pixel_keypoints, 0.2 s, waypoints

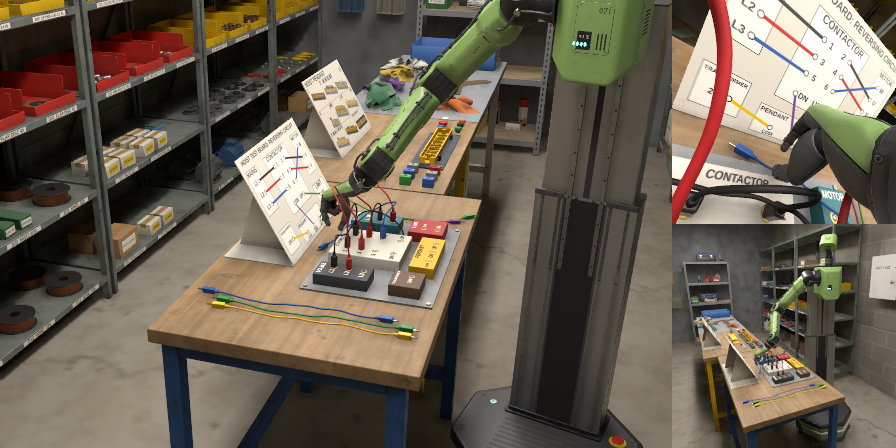R -4 0 2070, -6 89 44, -83 -29 47, 13, tips 15 27 124, 15 66 125, 7 44 75, -10 40 66. Base. Camera 1676, 1 -92 -40

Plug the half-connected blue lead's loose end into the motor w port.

R499438499500502499492498497t500501500i500499500m500500499r500500499
